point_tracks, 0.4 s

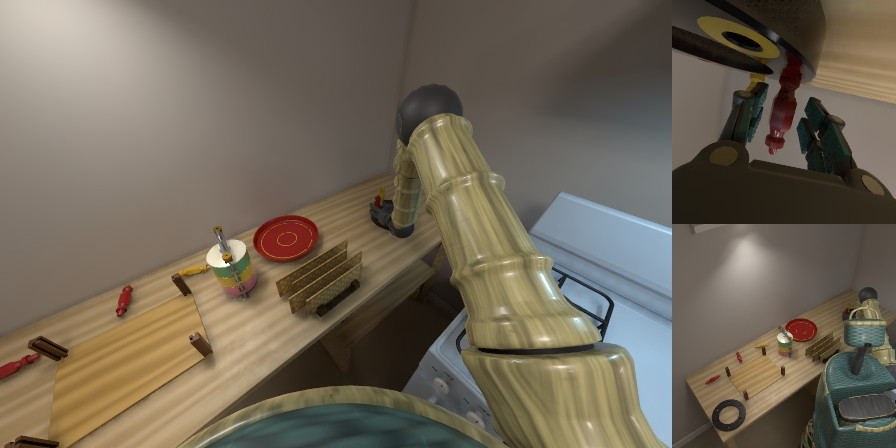R 199 -74 1057, -23 -37 90, -97 12 -19, 50. Base. Head -8 40. Camera 700, 0 -76 -64
0: (388.5, 216.0, 0.948)
1: (384.2, 206.5, 1.063)
2: (370.2, 208.1, 1.050)
base: (0.000, 0.000, 0.000)
head: (-0.139, 0.699)

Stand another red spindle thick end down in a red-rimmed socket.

0: (391.5, 211.4, 0.886)
1: (386.7, 202.9, 1.003)
2: (371.9, 205.0, 0.990)
